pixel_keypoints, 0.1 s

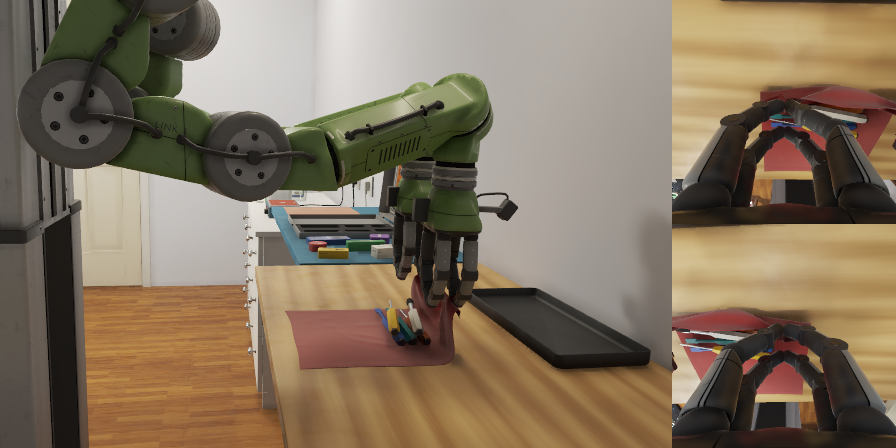R 149 99 861, -5 99 16, 16 17 -97, 0, tips 18 -7 148, 18 6 147, -18 4 148, -18 -5 148. L 125 74 1019, -5 99 15, 15 16 -98, 0, tips 18 7 148, 18 -7 147, -18 -4 148, -18 5 148. Base. Camera 312, 3 -99 -16

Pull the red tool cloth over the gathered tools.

R566477487565603489570610489t500529482i500463475m500461471r500540472 L540456489544569491541564491t500471482i500537474m500539471r500460472 B500500500
